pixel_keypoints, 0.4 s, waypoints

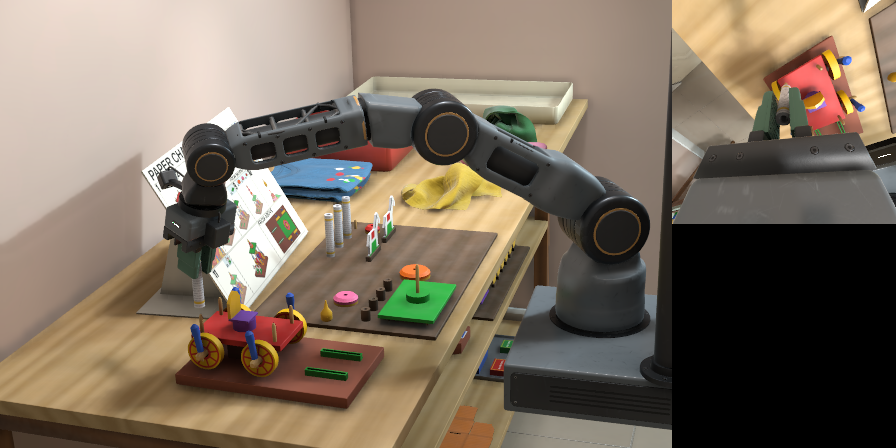R -213 60 1691, -17 84 51, 66 -29 69, 15. Base. Camera 815, -5 -94 -35

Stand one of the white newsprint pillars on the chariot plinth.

R367459498351566499367556497 B500500500
